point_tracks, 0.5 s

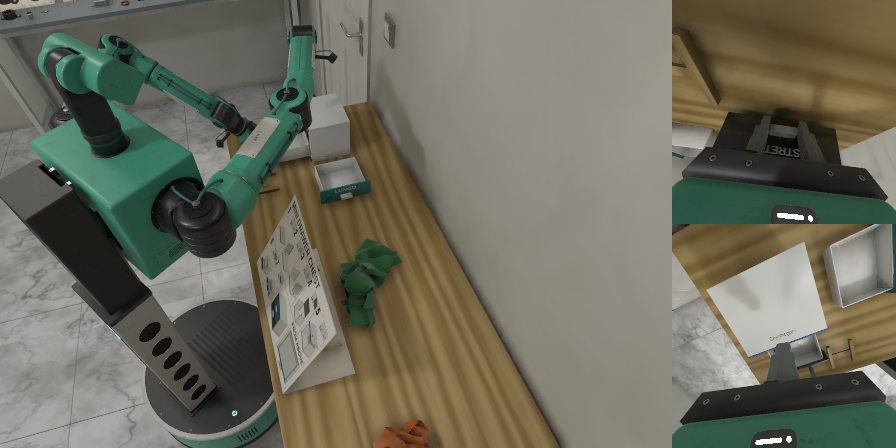R -96 -448 1545, 3 64 77, 6 77 -64, 0. L -269 -290 1670, 56 39 73, -27 -74 61, 39. Base. Camera 1148, -4 -63 -78
0: (304.6, 62.4, 1.452)
1: (307.4, 92.3, 1.551)
2: (307.6, 95.6, 1.538)
10: (240.6, 128.4, 1.583)
11: (262.2, 140.9, 1.688)
12: (264.9, 151.0, 1.652)
base: (0.000, 0.000, 0.000)

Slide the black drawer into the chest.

0: (304.6, 62.5, 1.452)
1: (307.5, 92.4, 1.551)
2: (307.6, 95.8, 1.538)
10: (244.4, 129.4, 1.591)
11: (265.9, 142.7, 1.694)
12: (268.2, 151.1, 1.663)
